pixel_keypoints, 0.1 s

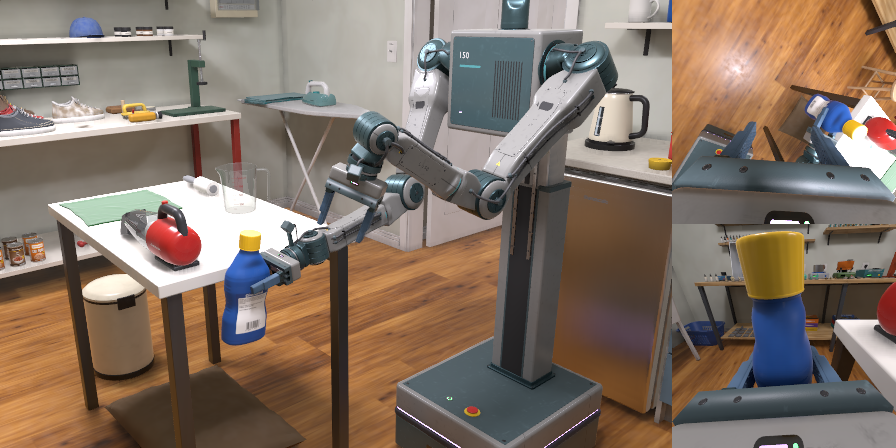R -209 137 1476, -73 37 -57, -68 -28 68, 66. L 11 7 1300, -32 87 37, -89 -41 21, 78. Camera 1389, -1 -95 -31

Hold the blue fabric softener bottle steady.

R462549503442592500418575487 L499415525465480530504507518
